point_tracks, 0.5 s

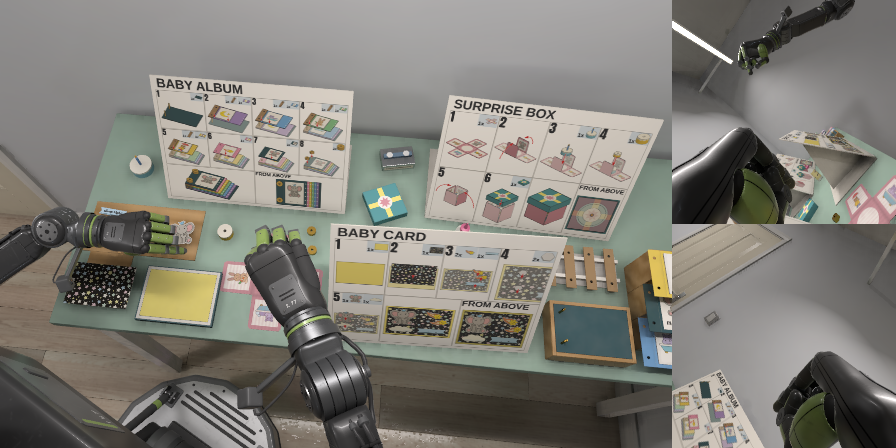R -95 31 752, -16 -42 90, -46 -77 -44, 0, tips 22 45 80, 17 48 125, 6 44 75, -10 40 66, -22 38 59. L -295 48 1026, 77 18 62, -63 7 77, 0, tips 22 -44 80, 17 -47 124, 6 -44 75, -10 -40 66, -22 -39 59. Base. Camera 1147, 0 -42 -91
0: (271.3, 290.8, 0.645)
1: (270.4, 250.5, 0.757)
2: (262.9, 239.7, 0.748)
3: (0.022, 0.045, 0.080)
4: (0.017, 0.048, 0.125)
5: (0.006, 0.044, 0.075)
6: (-0.010, 0.040, 0.066)
7: (-0.022, 0.038, 0.059)
10: (114.5, 238.1, 0.952)
11: (176.9, 248.6, 1.034)
12: (181.2, 248.3, 1.018)
13: (0.022, -0.044, 0.080)
14: (0.017, -0.047, 0.124)
15: (0.006, -0.044, 0.075)
16: (-0.010, -0.040, 0.066)
17: (-0.022, -0.039, 0.059)
base: (0.000, 0.000, 0.000)

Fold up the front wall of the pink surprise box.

0: (269.1, 287.6, 0.645)
1: (267.6, 251.3, 0.758)
2: (259.3, 240.8, 0.750)
3: (0.022, 0.044, 0.080)
5: (0.006, 0.044, 0.076)
6: (-0.010, 0.040, 0.067)
10: (119.1, 236.1, 0.942)
11: (180.4, 246.8, 1.027)
12: (185.3, 245.7, 1.012)
13: (0.021, -0.044, 0.080)
14: (0.017, -0.048, 0.125)
15: (0.006, -0.043, 0.075)
16: (-0.010, -0.040, 0.067)
